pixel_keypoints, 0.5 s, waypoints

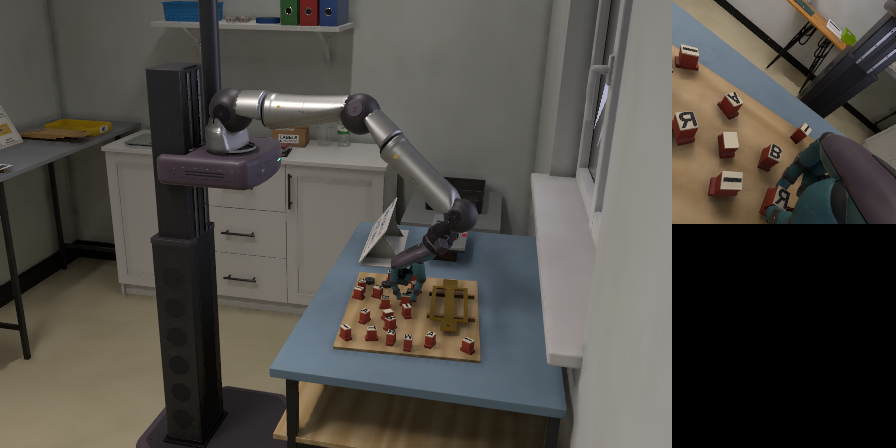R 166 170 1643, -1 94 34, -96 -10 25, 6, tips 15 31 124, 16 61 125, 6 43 73, -10 40 64, -22 39 58. Base. Camera 750, 1 -94 -34

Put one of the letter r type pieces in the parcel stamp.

R582497495583568497575567494t501514496i502487496m500500494r500500494l501501496 B500500500
